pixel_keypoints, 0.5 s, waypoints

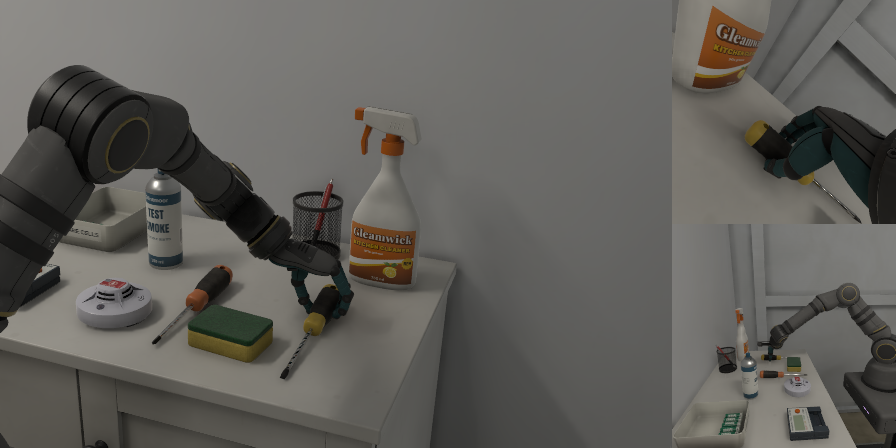R -16 115 1053, 15 87 46, 95 0 -31, 28, tips 13 18 104, 18 58 105, 4 58 105. Camera 517, 5 -93 -37

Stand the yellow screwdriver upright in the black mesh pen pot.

R475495494478608492500609497t501511497i500493498m500495498
